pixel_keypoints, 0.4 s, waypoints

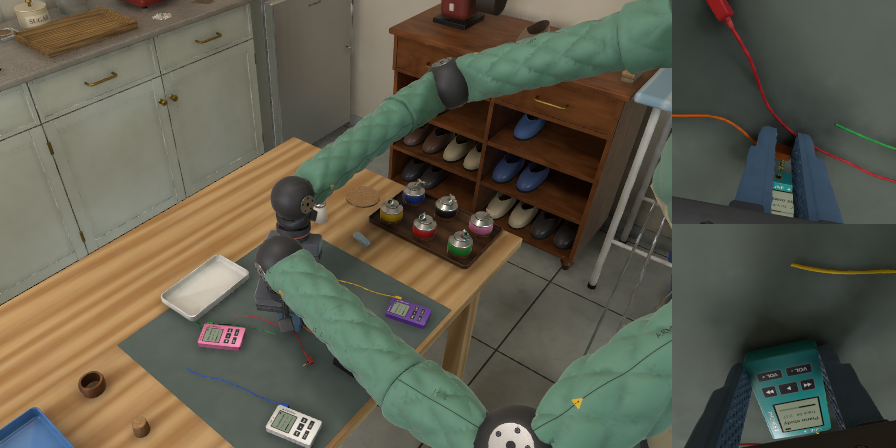R -88 132 1258, -2 88 48, 99 8 -11, 49. L -88 199 1174, 4 65 75, -99 -9 12, 13. Camera 1688, -1 -78 -63

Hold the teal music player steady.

R457519500444589500472593501 L448602495450646500460647502
